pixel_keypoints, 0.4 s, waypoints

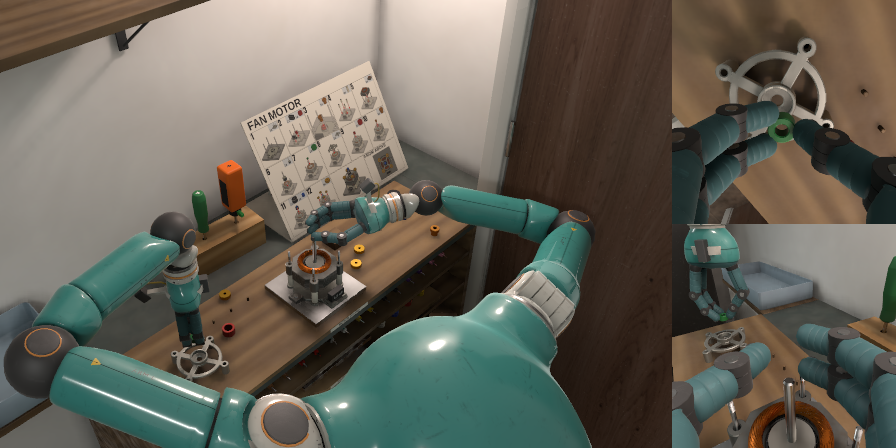R -39 12 1340, -95 28 -14, -29 -61 74, 16, tips 0 -17 146, 12 16 147, -12 16 147. L -263 202 1243, 2 80 61, -20 -59 78, 9, tips 0 14 145, 12 -11 146, -12 -12 146. Base. Camera 1046, -1 -77 -64

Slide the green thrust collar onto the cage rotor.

R561447523520511538509489539t500494500i500506500m500505500 L399515526406584522408594528t500496499i500504499m500503499 B500500500
